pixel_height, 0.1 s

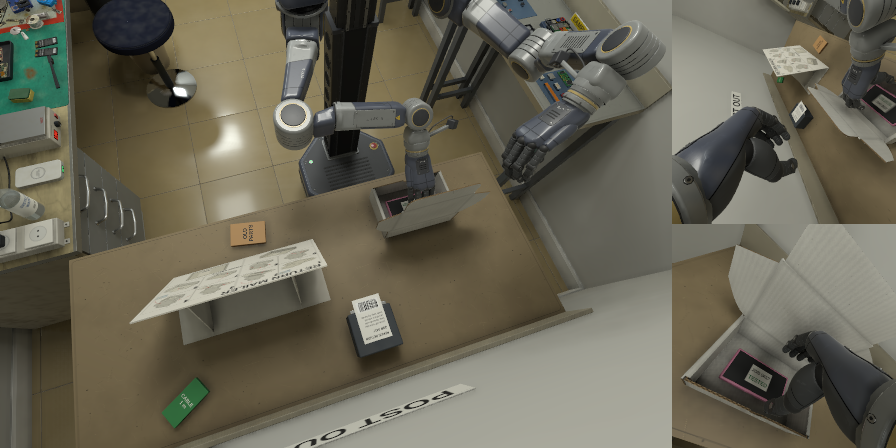R 266 871 434, 0 100 0, 29 0 -96, 83, tips 15 -2 124, 21 96 125, 4 96 125, -12 96 122, -28 96 106. L 399 583 345, 12 91 -40, 96 0 29, 30, tips 16 -24 125, 21 -69 125, 4 -69 126, -13 -70 121, -27 -72 109. Base. Camera 983, 3 94 35, 100 -3 0

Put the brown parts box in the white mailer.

R411175133500500500500t500500500i500500500m500500500r500500500l500500500 L521167399500500500501t500500500i500500500m500500500r500501500l500500500 B500500500
